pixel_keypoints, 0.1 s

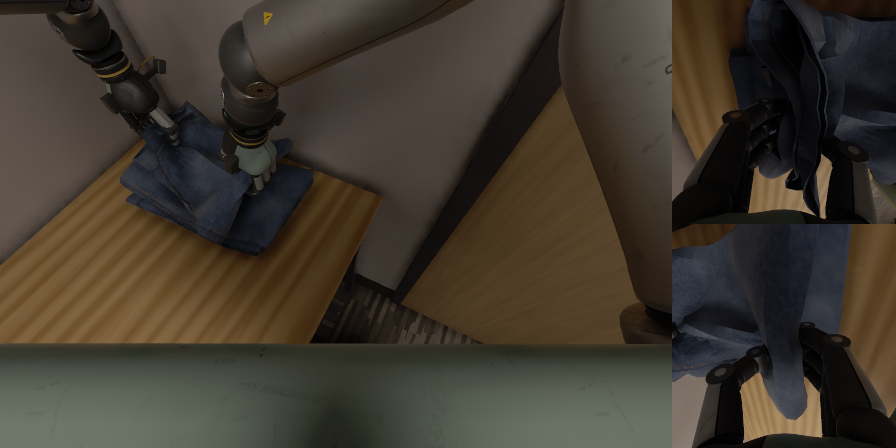R -181 -96 614, -28 34 90, 84 54 6, 10, tips 0 -17 142, 23 6 145, 0 11 146, -23 9 145. L -378 -192 662, 9 53 84, 88 35 -32, 15, tips 0 26 144, 23 -3 146, 0 -7 146, -23 -2 146. Base. Head 0 60. Camera 1429, 0 -49 -87

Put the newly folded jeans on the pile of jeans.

R416380528410425523419433522t500525487i500487493m500481492r500486493 L300299526337373525330369518t500469486i500516492m500519491r500515491 B500500500
